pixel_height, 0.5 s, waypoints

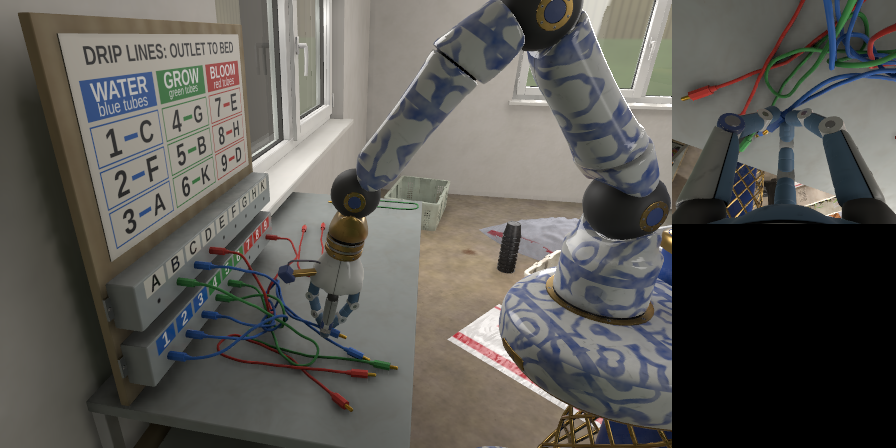R -14 461 614, -18 98 5, 12 -3 99, 5, tips 0 -14 147, 6 7 145, -5 7 144. Base. Camera 529, 0 40 92, 100 0 0

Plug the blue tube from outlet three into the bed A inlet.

R320317087508445498495t500516491i487489490m512489491 B500501500
